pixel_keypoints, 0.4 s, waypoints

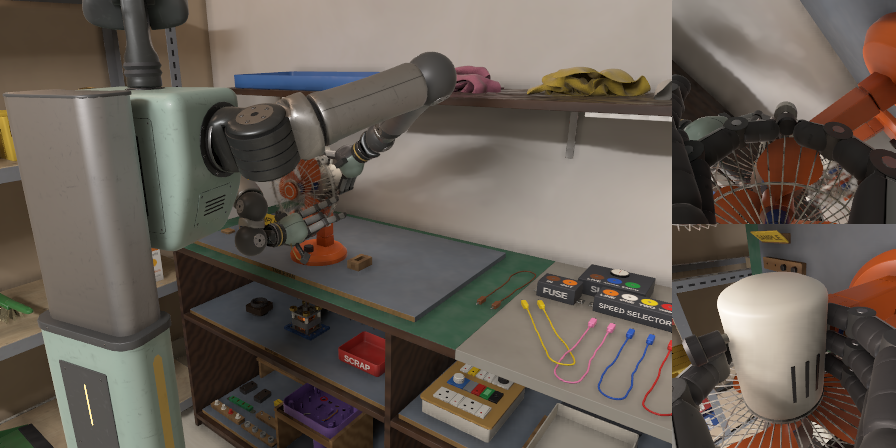R -30 -128 1495, -62 42 66, 49 87 -8, 67, tips 0 -47 144, 23 36 146, 0 37 146, -23 38 146. L -36 1 1395, 72 -16 68, -52 53 67, 9, tips 0 16 129, 23 -78 145, 0 -11 130, -23 -87 141. Base. Camera 1369, -2 -95 -31

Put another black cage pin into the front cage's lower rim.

R515405500483421499495452500t500548485i500476494m500475494r500475494 L452510502485500500488495504t500486491i500500500m500523483r500498499 B500500500
